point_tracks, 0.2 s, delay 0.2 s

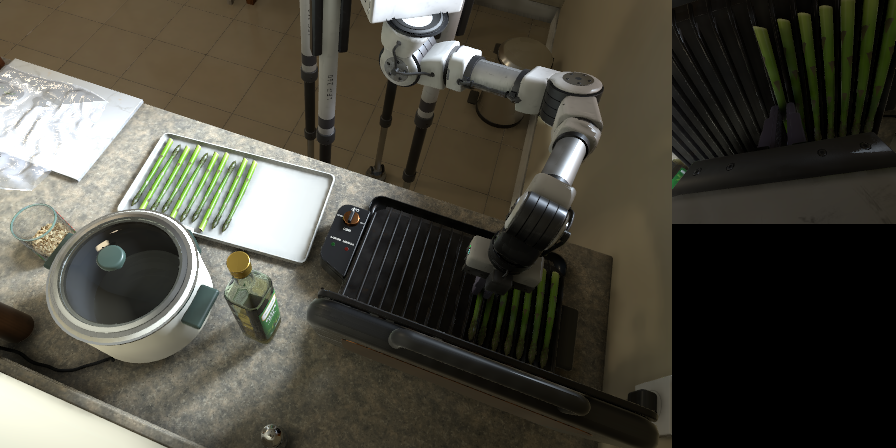R 261 116 804, -5 54 84, 94 31 -14, 9. Base. Camera 1756, 3 -49 -87
0: (506.9, 256.1, 0.703)
1: (473.8, 285.4, 0.806)
2: (490.0, 290.9, 0.802)
base: (0.000, 0.000, 0.000)

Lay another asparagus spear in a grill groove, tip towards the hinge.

0: (504.8, 258.5, 0.713)
1: (472.7, 287.4, 0.816)
2: (488.0, 292.4, 0.812)
